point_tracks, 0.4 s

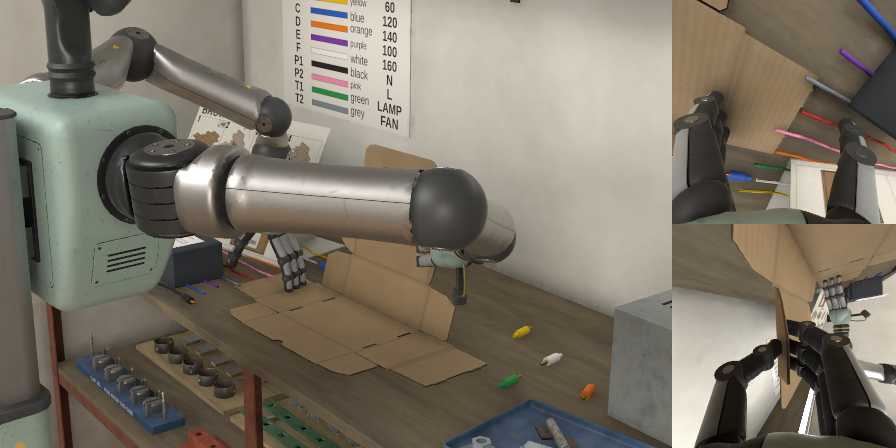R 166 40 1823, -25 9 96, -97 2 -25, 0, tips 0 -9 143, 23 7 146, 0 5 145, -23 3 145. L -140 91 2126, -9 94 34, -85 -25 47, 126, tips 0 75 145, 23 -74 146, 0 -75 146, -23 -75 146. Base. Camera 1591, -1 -96 -30
0: (460.6, 241.9, 1.707)
1: (440.3, 247.1, 1.825)
2: (428.9, 247.4, 1.820)
3: (0.000, -0.009, 0.143)
4: (0.023, 0.007, 0.146)
5: (0.000, 0.005, 0.145)
6: (-0.023, 0.003, 0.145)
10: (266.8, 211.6, 2.085)
11: (232.5, 259.6, 2.160)
12: (293.9, 279.9, 2.092)
13: (0.000, 0.075, 0.145)
14: (0.023, -0.074, 0.146)
15: (0.000, -0.075, 0.146)
16: (-0.023, -0.075, 0.146)
base: (0.000, 0.000, 0.000)

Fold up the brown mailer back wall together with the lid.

0: (460.4, 242.6, 1.708)
1: (440.1, 248.1, 1.826)
2: (428.7, 248.4, 1.821)
3: (0.000, 0.013, 0.131)
4: (0.023, -0.012, 0.135)
5: (0.000, -0.011, 0.137)
6: (-0.023, -0.008, 0.139)
10: (264.3, 215.8, 2.092)
11: (231.2, 263.7, 2.167)
12: (290.1, 283.5, 2.101)
14: (0.023, -0.074, 0.147)
15: (0.000, -0.074, 0.147)
16: (-0.023, -0.074, 0.147)
